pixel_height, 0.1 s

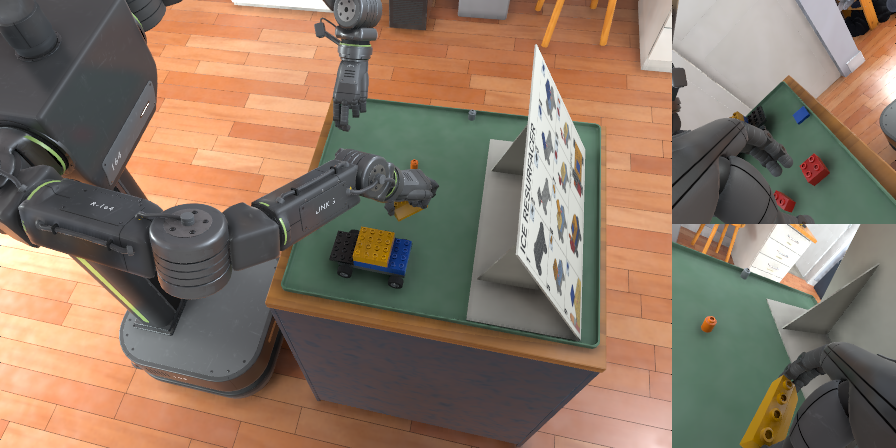R 50 866 566, 0 100 0, 89 0 46, 58, tips 13 5 104, 20 76 105, 5 76 105, -8 36 47, -19 35 43. L -59 838 767, 0 100 -1, 24 1 97, 44, tips 13 -11 104, 20 -67 105, 5 -68 105, -8 -34 55, -18 -33 50. Base. Camera 958, -8 85 52, 100 10 0

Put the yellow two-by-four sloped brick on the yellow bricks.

R404208107500474500485t501520499i499491500m500489499r500500500l500500500 L346114120500500500499t500500500i500501500m500500500r501500500l500500500 B500500500
